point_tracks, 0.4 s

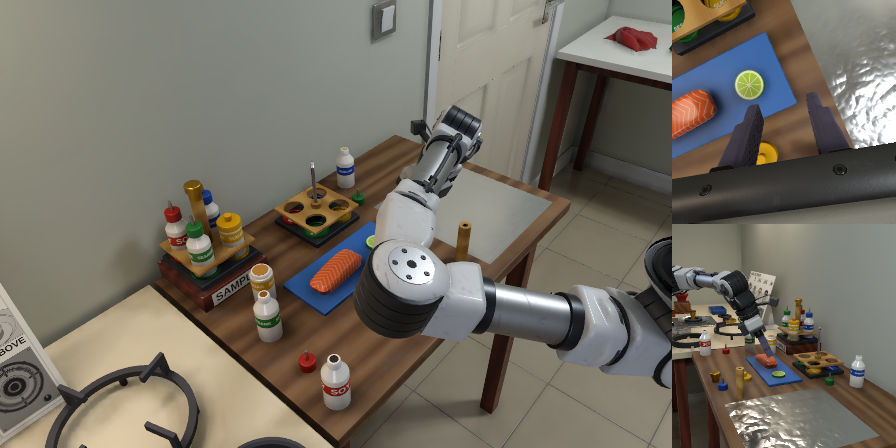R 152 -43 1038, -20 49 85, 83 -38 41, 42. Base. Camera 735, -5 -79 -62
0: (433.0, 166.3, 0.936)
1: (399.4, 207.0, 1.025)
2: (423.3, 195.7, 1.051)
base: (0.000, 0.000, 0.000)

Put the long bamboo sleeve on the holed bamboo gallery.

0: (486.0, 172.8, 0.891)
1: (447.7, 212.8, 0.985)
2: (474.3, 203.0, 1.005)
